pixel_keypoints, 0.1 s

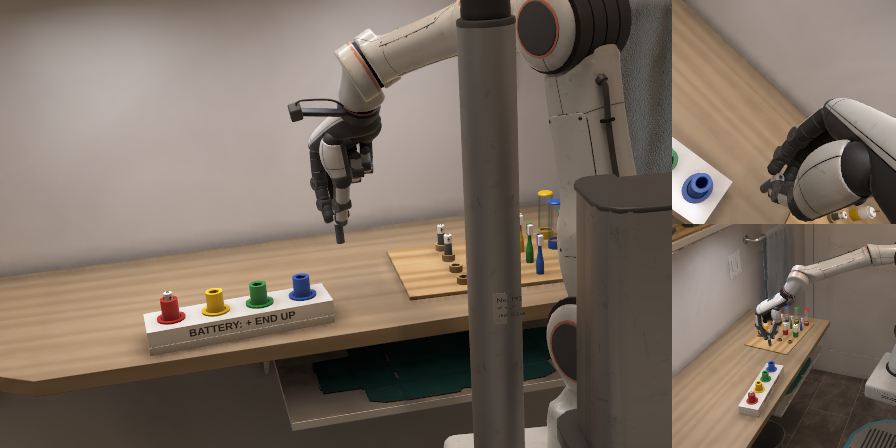R 4 -20 1575, 9 94 31, -34 -27 90, 3, tips 22 55 176, 34 80 178, 8 78 178, -15 61 80, -31 59 72. Camera 639, -8 -95 -31

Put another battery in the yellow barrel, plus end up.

R466377487474485489470481486t500505499i499498499m501498499r500501500l501500500
